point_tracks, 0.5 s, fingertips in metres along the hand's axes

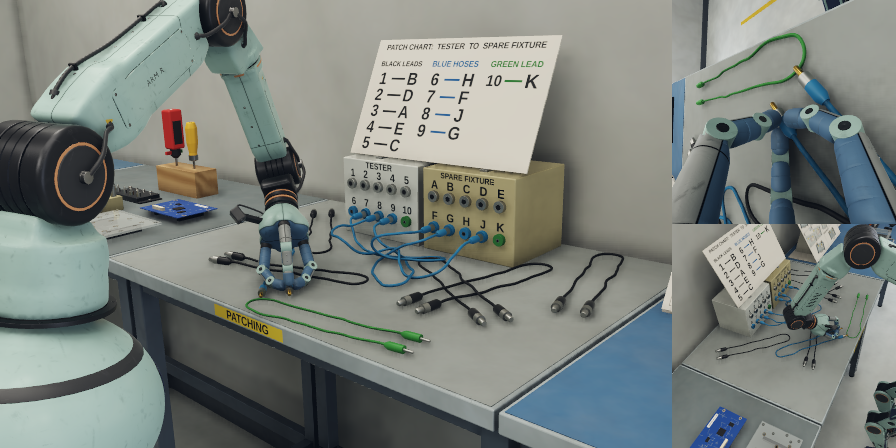R -79 97 1193, 12 80 -59, -4 60 80, 7, tips 0 -12 146, 11 2 143, -12 2 144. Base. Camera 415, -4 -96 -26
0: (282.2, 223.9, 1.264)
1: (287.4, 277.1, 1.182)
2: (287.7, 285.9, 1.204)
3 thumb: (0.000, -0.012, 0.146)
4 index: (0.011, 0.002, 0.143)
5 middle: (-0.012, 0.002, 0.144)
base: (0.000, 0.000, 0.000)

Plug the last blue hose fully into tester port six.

0: (281.0, 203.3, 1.257)
1: (286.2, 256.6, 1.178)
2: (286.4, 263.4, 1.194)
3 thumb: (0.000, -0.008, 0.144)
4 index: (-0.003, 0.000, 0.136)
5 middle: (0.002, 0.000, 0.137)
